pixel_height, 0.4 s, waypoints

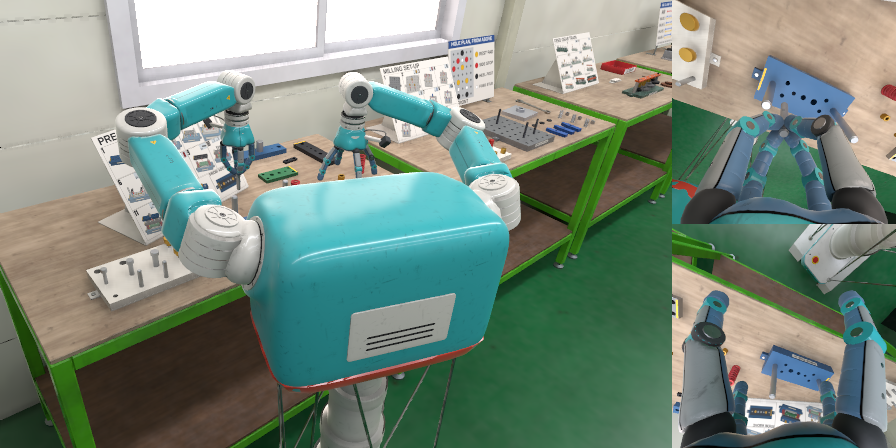R 71 575 1171, 0 100 0, -94 0 -35, 126, tips 0 -73 123, 72 0 123, 0 72 123, -72 0 123. L -209 596 1197, 0 100 0, -34 0 94, 4, tips 0 10 123, 10 0 123, 0 -8 123, -7 0 123. Base. Camera 801, 4 53 85, 100 -7 0

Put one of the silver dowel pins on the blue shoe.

R347172227 L240195125501501499496t500485491i477502484m501520487r520502487
